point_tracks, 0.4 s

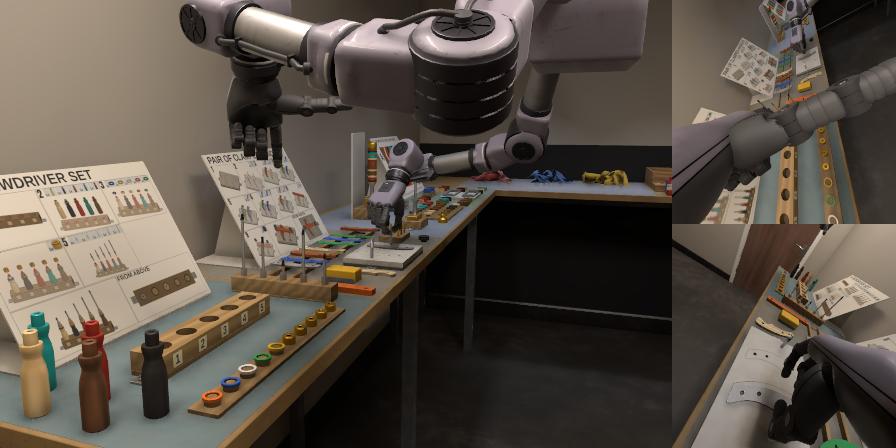R 137 27 1488, 0 99 17, -60 14 -79, 17, tips 16 24 108, 23 69 110, 5 43 74, -11 40 66, -27 38 59. L -93 -72 820, 3 100 1, 13 0 -99, 76, tips 122 -1 32, 30 -143 97, 5 -40 64, -11 -38 59, -27 -36 55. Base. Camera 1196, 0 -98 -18
0: (389.3, 186.6, 1.467)
1: (392.5, 232.3, 1.502)
2: (384.8, 234.5, 1.473)
3: (0.016, 0.024, 0.108)
4: (0.023, 0.069, 0.110)
5: (0.005, 0.043, 0.074)
6: (-0.011, 0.040, 0.066)
7: (-0.027, 0.038, 0.059)
10: (266.2, 87.1, 0.819)
11: (269.8, 169.3, 0.773)
12: (268.3, 174.9, 0.867)
13: (0.122, -0.001, 0.032)
14: (0.030, -0.143, 0.097)
15: (0.005, -0.040, 0.064)
16: (-0.011, -0.038, 0.059)
17: (-0.027, -0.036, 0.055)
base: (0.000, 0.000, 0.000)

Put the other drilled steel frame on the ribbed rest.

0: (389.3, 191.4, 1.468)
1: (392.5, 236.9, 1.504)
2: (384.8, 239.2, 1.474)
4: (0.022, 0.069, 0.110)
6: (-0.012, 0.040, 0.065)
10: (266.1, 86.9, 0.819)
11: (269.6, 169.1, 0.773)
12: (268.1, 174.8, 0.867)
14: (0.031, -0.143, 0.097)
16: (-0.011, -0.037, 0.059)
17: (-0.027, -0.035, 0.055)
